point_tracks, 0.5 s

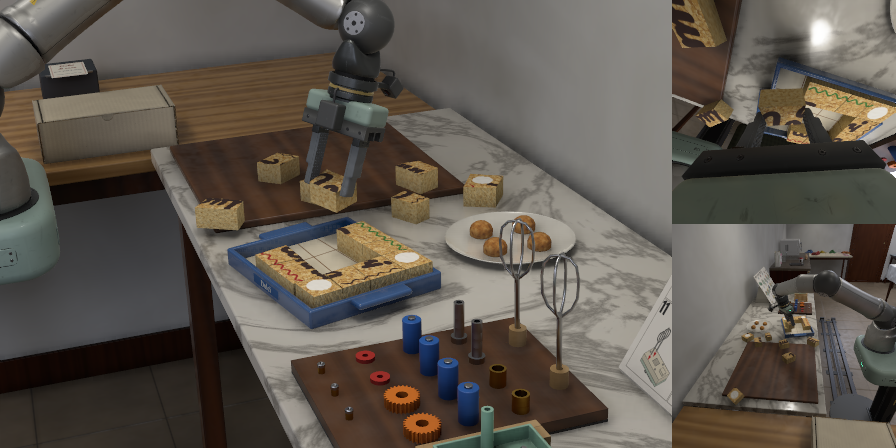R -9 -60 1555, -22 95 21, 78 31 -55, 54. Base. Camera 1441, -5 -92 -38
0: (348.3, 97.7, 1.529)
1: (309.0, 173.4, 1.575)
2: (349.5, 188.3, 1.534)
base: (0.000, 0.000, 0.000)

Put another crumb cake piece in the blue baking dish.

0: (334.2, 126.1, 1.458)
1: (292.8, 202.9, 1.507)
2: (318.5, 219.3, 1.449)
